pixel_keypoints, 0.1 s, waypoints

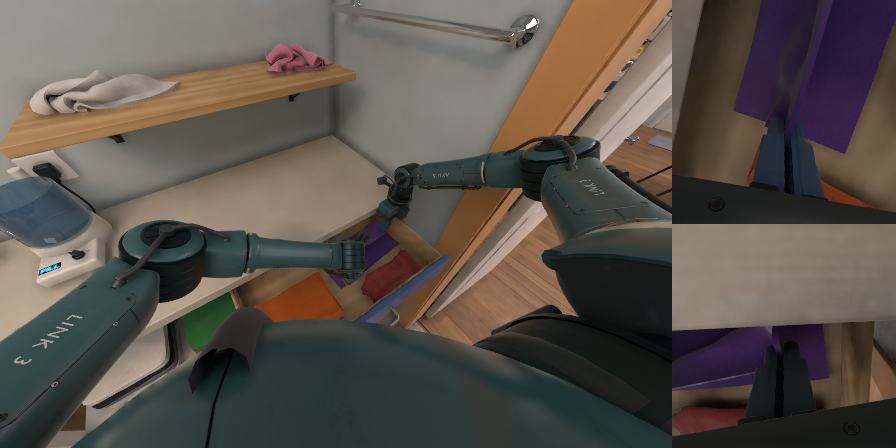R 164 9 757, -16 67 73, 74 -41 54, 3. L 0 120 657, -14 25 96, 59 80 -12, 3. Base. Head -20 49. Camera 1398, 0 -66 -75

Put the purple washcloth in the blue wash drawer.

R562470499548510503550508496 L510562499503570499501564498 B500500500 E500499
